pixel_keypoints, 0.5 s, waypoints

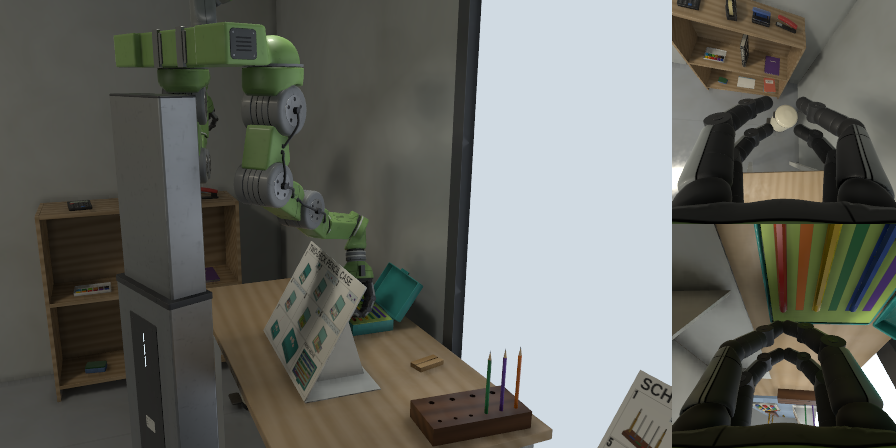R 67 257 1713, 5 99 -14, 95 -1 32, 0, tips 18 -6 146, 18 5 147, -18 5 147, -18 -6 146. L -481 -354 2133, -11 48 87, 90 -32 29, 25, tips 18 21 147, 18 -20 147, -18 -20 147, -18 20 147. Base. Camera 1489, 0 -97 -24

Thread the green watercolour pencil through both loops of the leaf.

R526563489522625491532625493t500490500i500511500m500511500r500490500 L363319500373348500359354499t500500500i500500500m500500500r500500500 B500500500
